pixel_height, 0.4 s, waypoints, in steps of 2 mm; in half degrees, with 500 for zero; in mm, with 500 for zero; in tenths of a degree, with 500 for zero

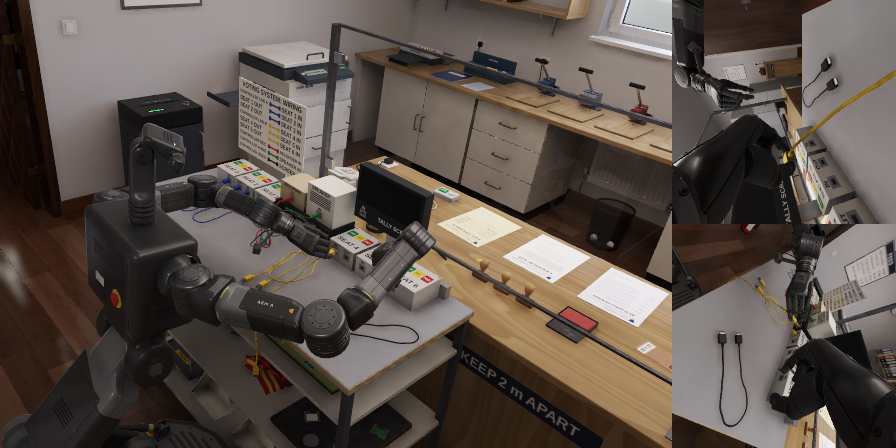R 216 869 1269, 26 94 23, -66 0 75, 20, tips 15 22 124, 15 72 125, 6 43 74, -10 40 66, -22 39 60. L 56 926 1465, 72 54 44, -55 6 83, 3, tips 16 -34 124, 17 -59 125, 7 -45 62, -10 -43 56, -22 -41 50. Base. Camera 1941, 4 49 87, 100 -9 0

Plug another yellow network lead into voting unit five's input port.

R388278536500500500499t500500500i500499500m500500500r500500500l500500499 L303217573517526466497t503480493i502521491m500500500r500500500l501500501 B500500500
